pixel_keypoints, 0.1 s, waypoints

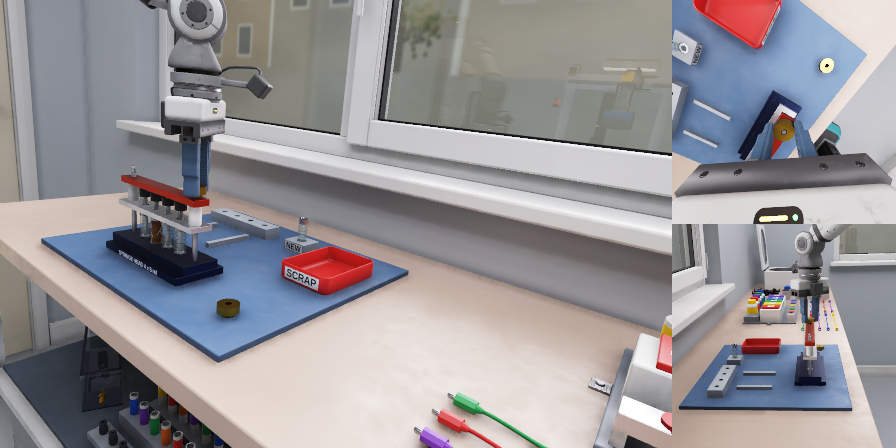R -200 -55 630, -10 96 26, -4 26 -97, 28. Base. Camera 284, 10 -96 -26

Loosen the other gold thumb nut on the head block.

R362312500364439480358443523 B500500500
